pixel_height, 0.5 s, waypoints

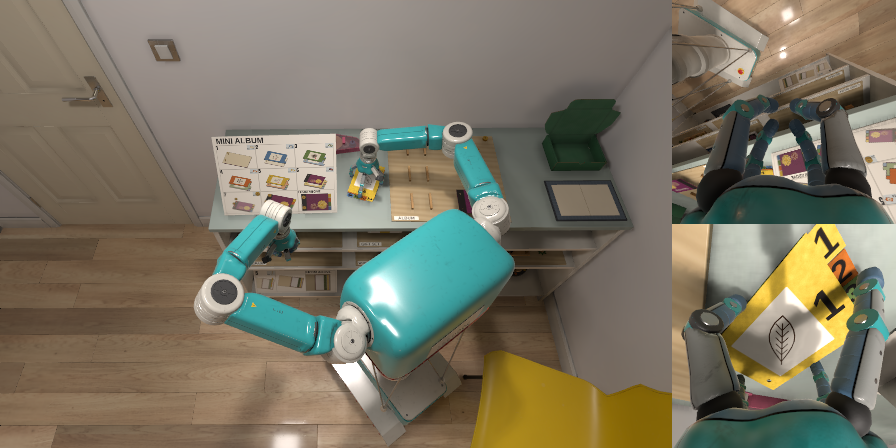R 109 1305 977, 1 100 0, -94 1 33, 102, tips 0 -57 123, 87 0 116, 0 58 123, -86 0 115. L -167 1164 591, 1 100 -1, -93 0 -36, 22, tips 0 18 123, 18 0 123, 0 -18 123, -18 0 123. Base. Camera 1327, -1 86 51, 100 1 0

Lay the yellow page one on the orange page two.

R366179015500500500499t500498500i500500500m500500500r500500500 L284251162t500500500i500500500m500500500r500500500 B500500500
